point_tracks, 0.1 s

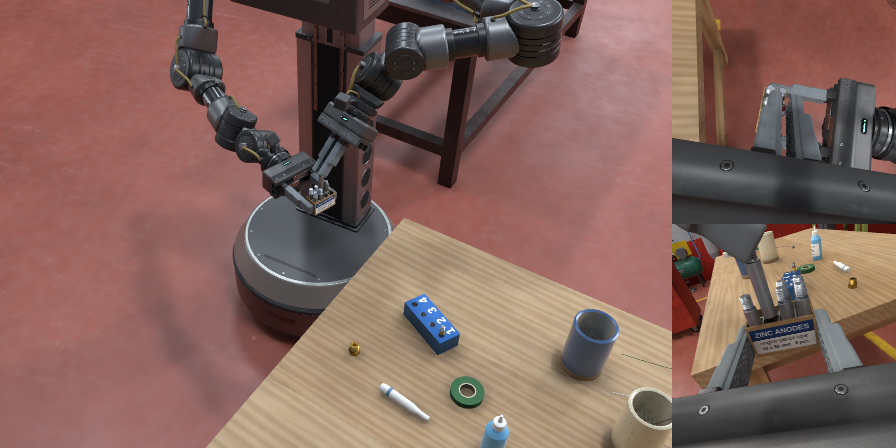R -34 -48 1456, 66 58 -48, -75 44 -50, 53. L -28 -109 1409, -53 83 16, -66 -52 54, 6. Camera 1057, 1 -73 -68
0: (281.6, 167.5, 1.514)
1: (331.9, 192.0, 1.474)
2: (304.6, 207.1, 1.438)
10: (353.4, 115.2, 1.390)
11: (316.7, 164.4, 1.416)
12: (325.4, 170.9, 1.402)

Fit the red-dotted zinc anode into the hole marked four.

0: (281.6, 167.4, 1.514)
1: (331.0, 192.4, 1.473)
2: (305.5, 206.5, 1.439)
10: (357.4, 106.4, 1.366)
11: (321.4, 158.0, 1.390)
12: (329.9, 163.6, 1.378)
